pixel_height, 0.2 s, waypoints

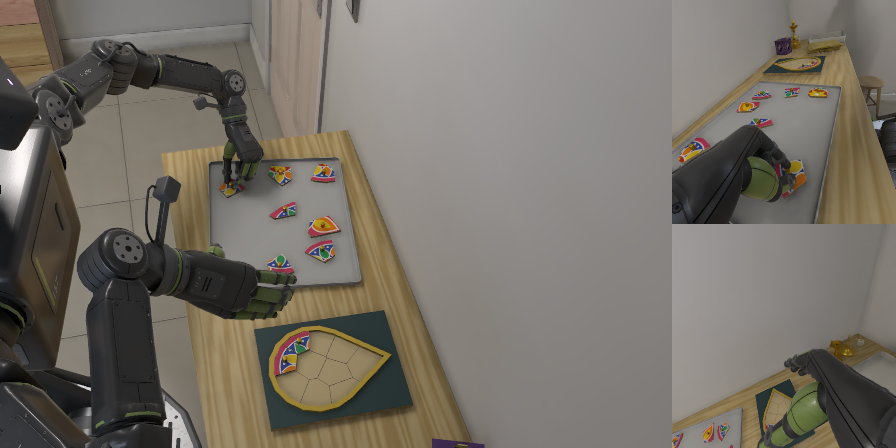R -55 815 597, 27 68 68, 91 6 -42, 96, tips 15 -12 123, 21 106 124, 4 106 125, -13 107 122, -28 104 102. L -148 1237 1151, -28 90 -34, -77 0 64, 0, tips 15 -35 125, 16 -57 126, 6 -43 75, -10 -40 66, -21 -39 59. Base. Camera 1264, 6 77 64, 100 -8 0

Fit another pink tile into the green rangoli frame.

R250265449500500500500 L231180028500499499501t501493498i501507497m500500497r500500497l500500497 B499500500
